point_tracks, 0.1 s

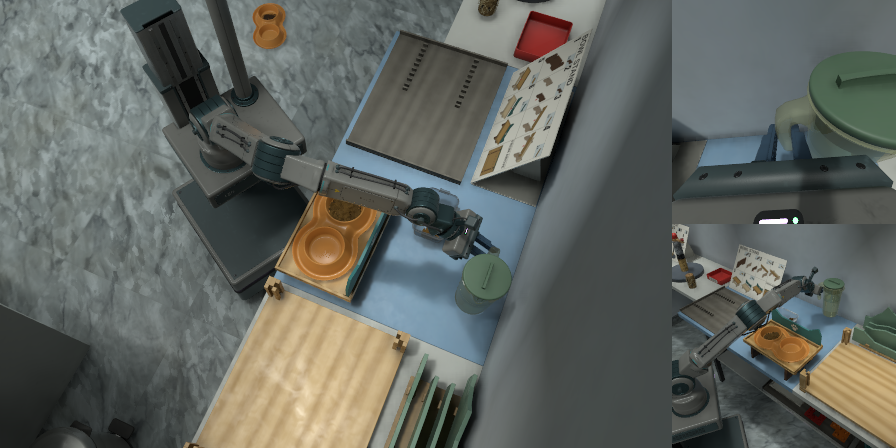R 372 73 1385, 78 50 37, -40 86 -33, 18. Base. Camera 1502, -4 -39 -92
0: (454.2, 228.5, 1.342)
1: (492.0, 246.3, 1.392)
2: (487.0, 260.3, 1.379)
base: (0.000, 0.000, 0.000)

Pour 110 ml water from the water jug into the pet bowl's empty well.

0: (453.5, 219.5, 1.302)
1: (491.3, 242.6, 1.347)
2: (488.4, 250.0, 1.341)
